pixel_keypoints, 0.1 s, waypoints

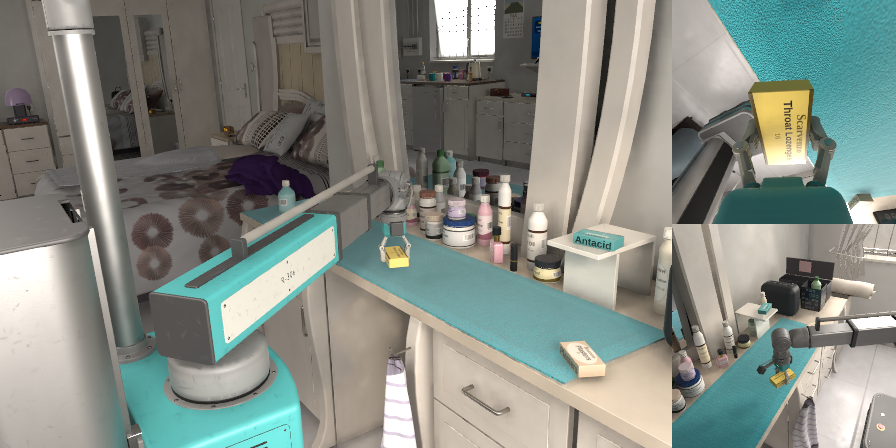R 154 86 1544, 6 96 29, 99 -9 9, 49. Camera 625, -6 -96 -29

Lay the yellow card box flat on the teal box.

R556466495546534495568531494
